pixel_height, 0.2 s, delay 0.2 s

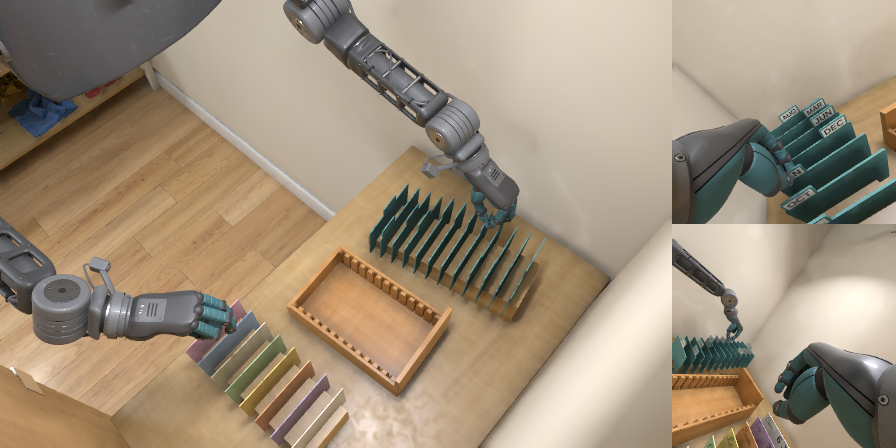R -228 763 284, 50 86 0, 86 -50 1, 10, tips 15 34 124, 24 59 125, 6 59 126, -10 40 66. L 244 908 545, 4 100 -4, -81 6 58, 0, tips 15 -40 124, 24 -53 125, 7 -53 125, -10 -40 63. Base. Camera 1063, -6 86 51, 100 7 0

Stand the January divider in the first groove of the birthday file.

R220323300500500500499t500501500i500500500m500500500r500500500 L491206199t501490497i498506498m500504498r500500496 B500500500
